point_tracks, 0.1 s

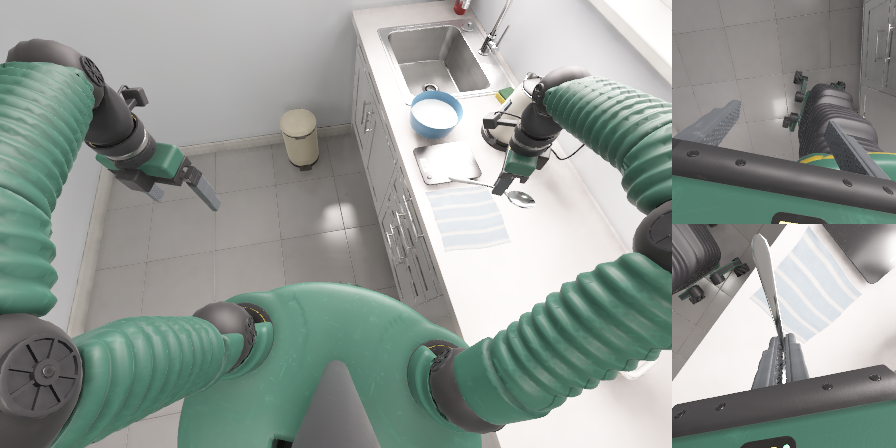R 399 -89 649, 16 47 87, 42 -83 37, 7. L -298 -50 524, 0 40 92, 98 16 -7, 110. Base. Camera 1741, 0 -40 -92
0: (520.5, 152.5, 0.544)
1: (497.1, 191.0, 0.644)
2: (499.3, 182.5, 0.654)
10: (144.3, 159.9, 0.414)
11: (215.6, 202.7, 0.520)
12: (153.5, 192.4, 0.529)
base: (0.000, 0.000, 0.000)

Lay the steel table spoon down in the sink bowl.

0: (520.3, 152.1, 0.545)
1: (497.3, 189.6, 0.646)
2: (499.0, 183.2, 0.653)
10: (144.9, 159.3, 0.415)
11: (215.9, 202.3, 0.520)
12: (153.9, 192.0, 0.530)
base: (0.035, 0.012, 0.000)
